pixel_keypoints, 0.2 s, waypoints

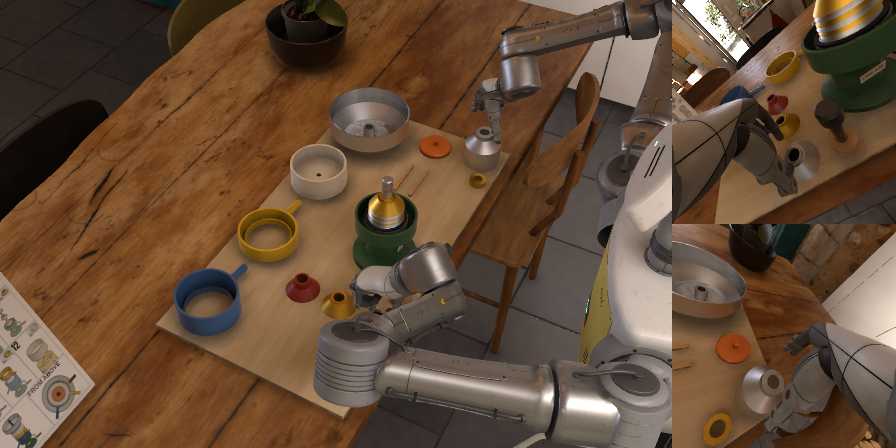R 352 -238 1972, 1 69 72, -18 -71 68, 104, tips 9 -11 133, 25 111 135, 7 113 135, -11 44 72. L 82 168 1683, 1 69 72, 87 35 -34, 24, tips 15 -23 122, 17 -78 124, 7 -47 80, -11 -43 71. Base. Camera 1396, -1 -69 -72

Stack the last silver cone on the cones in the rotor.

R654285500656372500640323500t501501500i500502499m500500500r500500500 L541577510548640510532630509t501496500i500504500m500500500r500500500 B499500500
